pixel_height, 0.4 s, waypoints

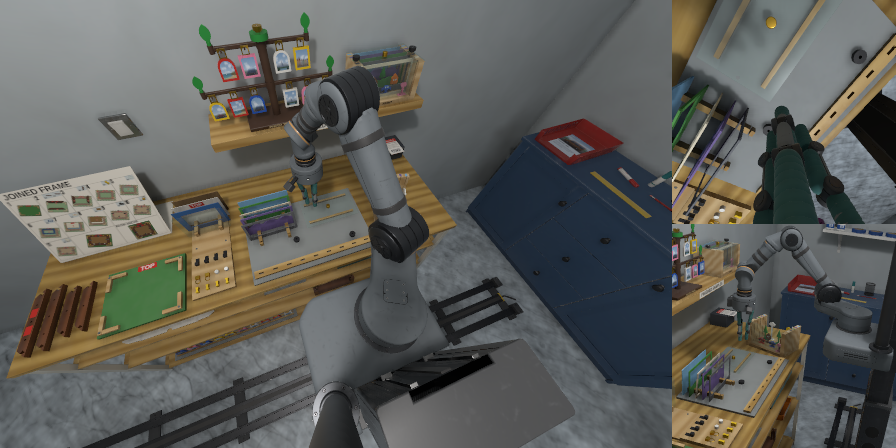R -91 671 533, 1 100 0, 99 -1 14, 21. Camera 863, 0 84 54, 100 0 0

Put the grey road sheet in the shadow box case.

R281206188500447501500
